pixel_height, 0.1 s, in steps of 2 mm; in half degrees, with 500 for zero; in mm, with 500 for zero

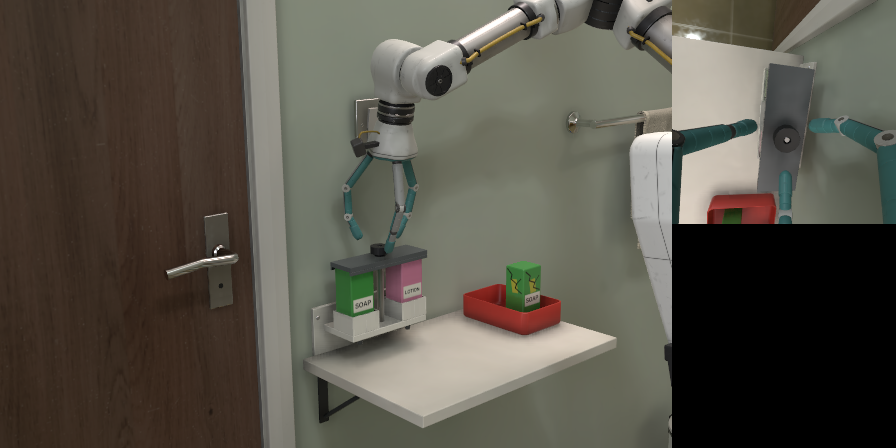R 67 342 1399, -12 98 15, -24 -17 95, 66, tips 0 -40 199, 34 18 200, -34 21 199. Camera 1351, -1 22 98, 100 3 0

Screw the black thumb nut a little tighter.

R392219521500500500510t500496500i505503500m496501500
